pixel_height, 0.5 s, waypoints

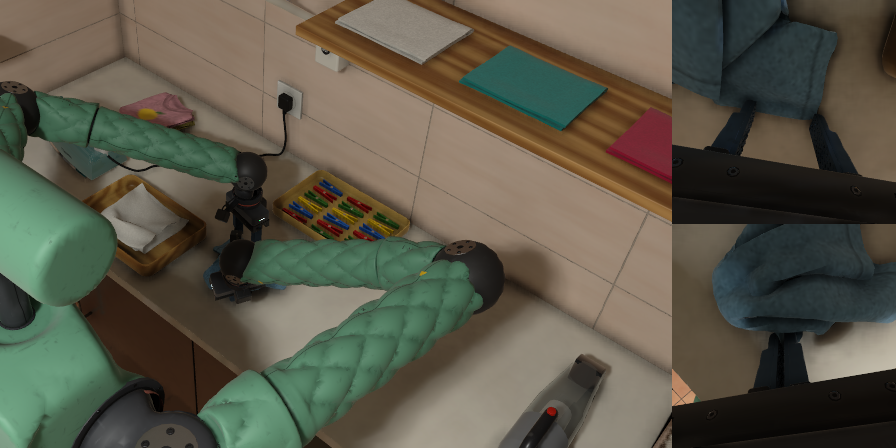R -114 1314 1168, -10 91 39, 92 -6 38, 4. L -104 1325 1358, 0 100 0, -64 0 77, 58. Base. Camera 1340, 6 68 73, 100 -8 0

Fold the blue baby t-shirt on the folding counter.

R234294025500500500496 L245236021500500500500 B500500500
